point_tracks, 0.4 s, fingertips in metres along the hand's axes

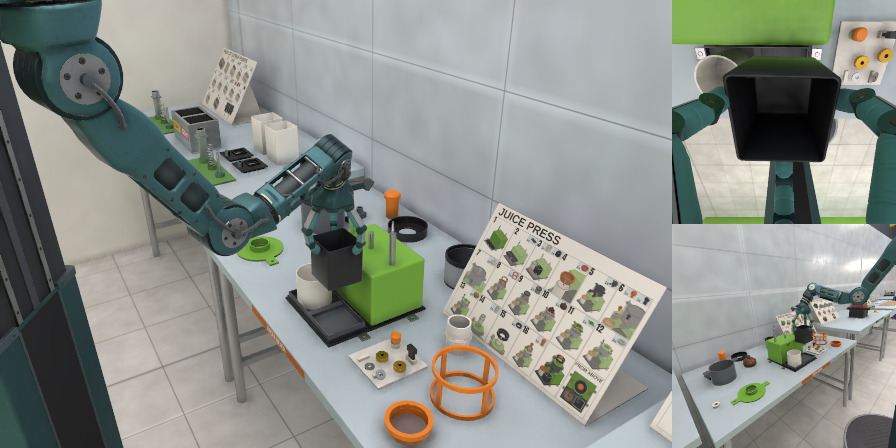R -5 41 1272, 2 89 46, 0 46 -89, 88, tips 0 -59 153, 48 28 152, -38 22 151. Base. Camera 860, -2 -89 -46
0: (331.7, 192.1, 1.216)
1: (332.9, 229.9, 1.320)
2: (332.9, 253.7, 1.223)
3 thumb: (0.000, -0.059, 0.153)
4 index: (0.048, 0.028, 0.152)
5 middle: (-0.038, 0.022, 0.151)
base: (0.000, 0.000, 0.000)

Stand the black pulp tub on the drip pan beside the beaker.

0: (332.5, 221.4, 1.249)
1: (333.8, 257.7, 1.345)
2: (333.9, 279.2, 1.264)
3 thumb: (0.002, -0.037, 0.151)
4 index: (0.022, 0.001, 0.145)
5 middle: (-0.041, 0.006, 0.151)
